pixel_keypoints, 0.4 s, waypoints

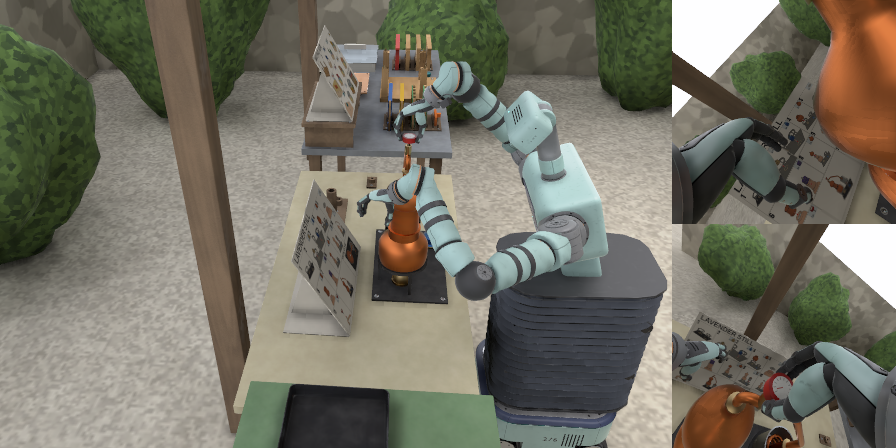R 198 -235 1618, -7 90 42, -93 -21 29, 33, tips 12 14 104, 18 60 105, 3 61 105. L 108 -19 1634, -14 77 63, 85 41 -32, 61, tips 12 -3 104, 18 -76 105, 3 -76 105. Base. Camera 1922, -2 -82 -57

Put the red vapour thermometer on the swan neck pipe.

R577305500581374499560368501t500498500i500504500m500504500 L546436500552498499524479501t500501500i500499500m500500499 B500500500
